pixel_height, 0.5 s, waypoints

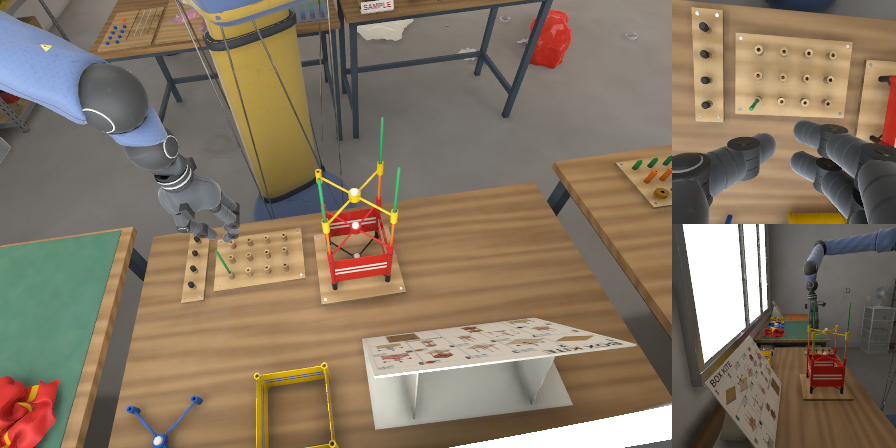R -300 626 459, 6 100 7, 99 -7 12, 14, tips 0 -19 177, 15 18 178, -15 17 178. Base. Camera 869, -5 80 60, 100 7 0

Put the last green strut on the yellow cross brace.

R209245177500500500501t500499500i500500500m500500500 B500500500
